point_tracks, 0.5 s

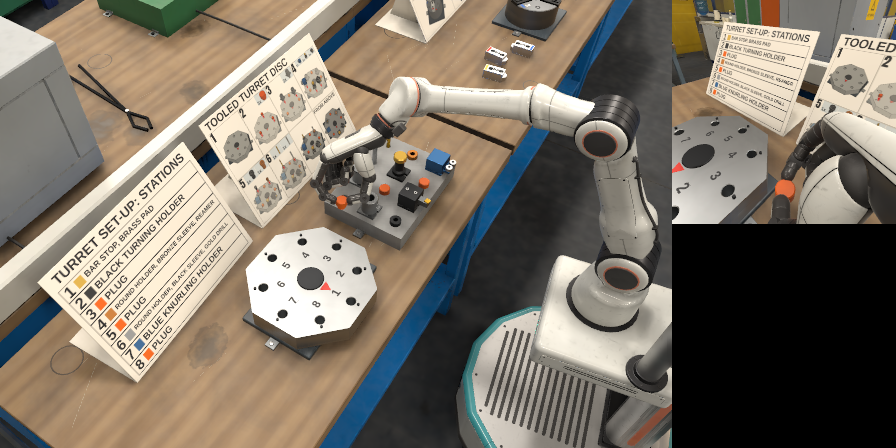R 11 -45 1466, -7 94 33, -99 -11 9, 10, tips 24 43 154, 25 85 157, 9 64 89, -14 61 80, -31 59 72. Base. Camera 1223, -1 -62 -78
0: (343.5, 153.1, 1.427)
1: (345.9, 204.2, 1.465)
2: (333.2, 202.9, 1.468)
3: (0.024, 0.043, 0.154)
4: (0.025, 0.085, 0.157)
5: (0.009, 0.064, 0.089)
6: (-0.014, 0.061, 0.080)
7: (-0.031, 0.059, 0.072)
base: (0.000, 0.000, 0.000)

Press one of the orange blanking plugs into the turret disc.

0: (346.5, 183.6, 1.375)
1: (338.9, 234.7, 1.415)
2: (330.8, 231.9, 1.420)
3: (0.026, 0.054, 0.151)
4: (0.027, 0.074, 0.152)
6: (-0.015, 0.061, 0.080)
7: (-0.030, 0.059, 0.073)
